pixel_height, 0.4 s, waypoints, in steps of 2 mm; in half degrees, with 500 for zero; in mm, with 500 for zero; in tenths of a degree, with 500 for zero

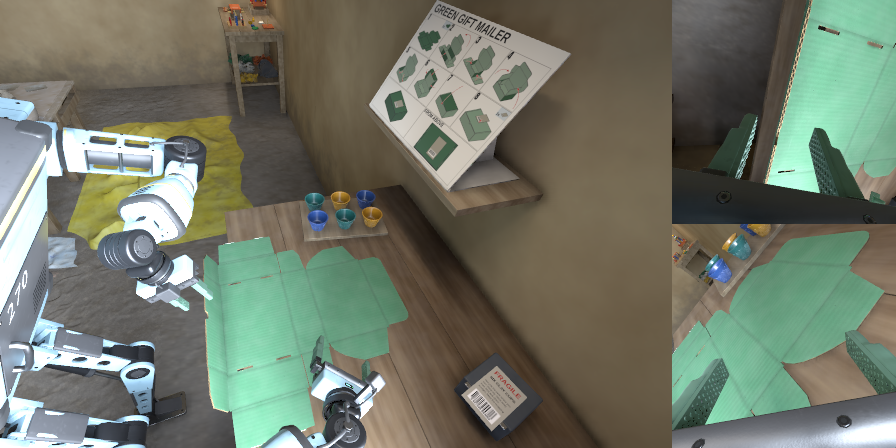R 61 710 323, 6 42 90, 87 42 -26, 110. L -282 669 426, 35 93 11, 89 -37 28, 50. Base. Camera 1553, 4 69 72, 100 -6 0

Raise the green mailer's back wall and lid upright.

R344353418503505504499 L195298442 B500500500
